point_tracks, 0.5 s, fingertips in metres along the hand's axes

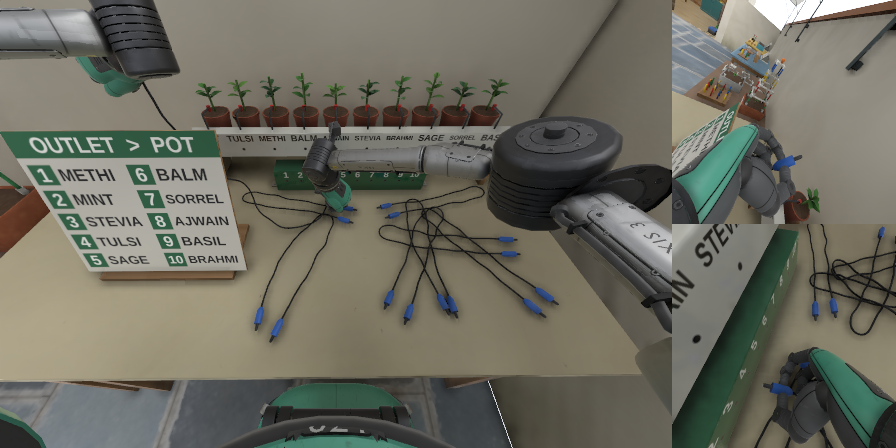R -29 -78 664, -46 12 88, 85 34 40, 1, tips 18 34 107, 23 56 108, 6 45 62, -10 43 55, -22 42 50. L -322 -278 375, -13 -52 84, 98 -19 4, 1, tips 19 -37 106, 19 -60 107, 6 -46 62, -11 -44 55, -22 -42 51. Base. Head 0 43. Camera 490, 0 -64 -77
0: (345.8, 184.6, 0.559)
1: (321.5, 194.4, 0.660)
2: (328.0, 197.3, 0.669)
3 thumb: (0.018, 0.034, 0.107)
4 index: (0.023, 0.056, 0.108)
5 middle: (0.006, 0.045, 0.062)
6 ring: (-0.010, 0.043, 0.055)
7 little: (-0.022, 0.042, 0.050)
10: (76.7, 41.5, 0.274)
11: (143.1, 50.9, 0.375)
12: (130.2, 52.9, 0.375)
13 thumb: (0.019, -0.037, 0.106)
14 index: (0.019, -0.060, 0.107)
15 middle: (0.006, -0.046, 0.062)
16 ring: (-0.011, -0.044, 0.055)
17 little: (-0.022, -0.042, 0.051)
base: (0.000, 0.000, 0.000)
head: (0.001, 0.750)

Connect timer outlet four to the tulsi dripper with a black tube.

0: (348.3, 177.9, 0.582)
1: (324.1, 190.3, 0.681)
2: (329.8, 193.1, 0.689)
3 thumb: (0.021, 0.041, 0.104)
4 index: (0.020, 0.049, 0.105)
5 middle: (0.006, 0.046, 0.062)
6 ring: (-0.011, 0.043, 0.056)
7 little: (-0.022, 0.042, 0.051)
10: (76.9, 41.5, 0.274)
11: (143.0, 50.9, 0.375)
12: (130.6, 52.9, 0.375)
13 thumb: (0.020, -0.046, 0.101)
14 index: (0.020, -0.052, 0.103)
15 middle: (0.007, -0.045, 0.062)
17 little: (-0.021, -0.042, 0.051)
